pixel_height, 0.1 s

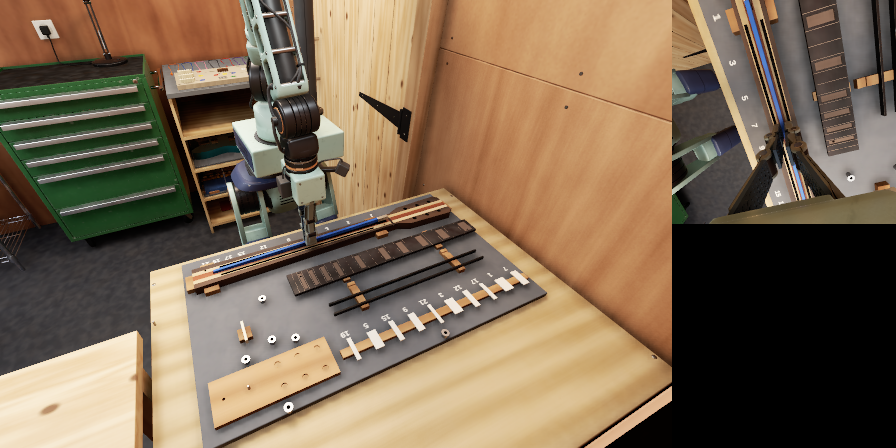R -64 502 565, 2 100 1, 41 0 -91, 5. Base. Camera 561, 0 64 77, 100 1 0

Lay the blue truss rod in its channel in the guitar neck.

R308235057500500501495 B500500500
